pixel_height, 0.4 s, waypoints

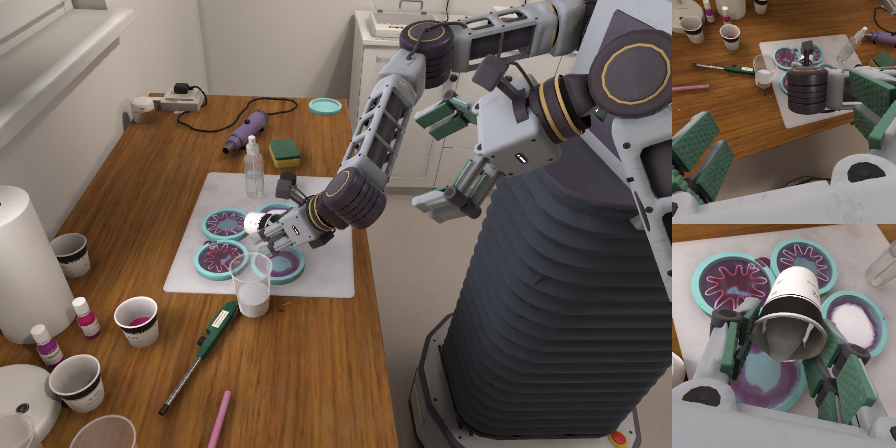R -86 568 666, -60 69 41, 56 0 83, 53. L 126 292 482, -67 66 34, 8 -38 92, 112. Camera 635, 3 63 78, 100 -6 0

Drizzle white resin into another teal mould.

R271237067501500501499 L424166343500500500500
